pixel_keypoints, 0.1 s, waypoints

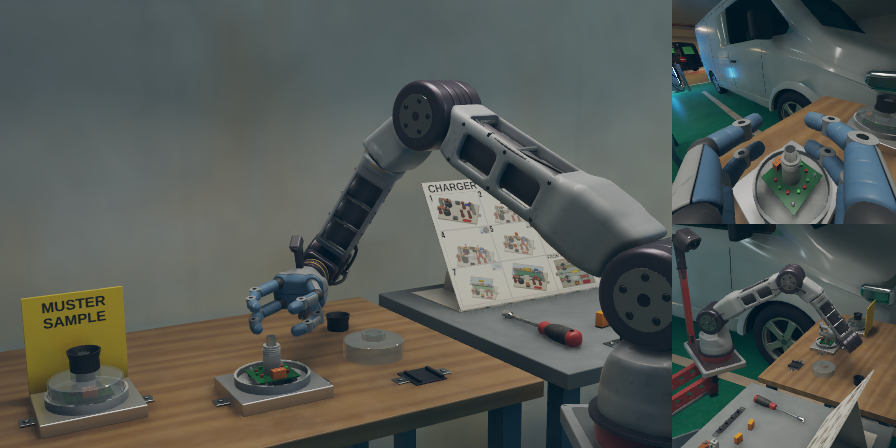R -92 146 1187, -29 32 -90, -95 0 30, 46, tips 18 -31 147, 18 31 146, -18 32 147, -18 -32 147. Base. Camera 455, -2 -99 -16

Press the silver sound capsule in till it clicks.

R470588498464634498428631497t500501500i500500500m500500500r500500500 B500500500
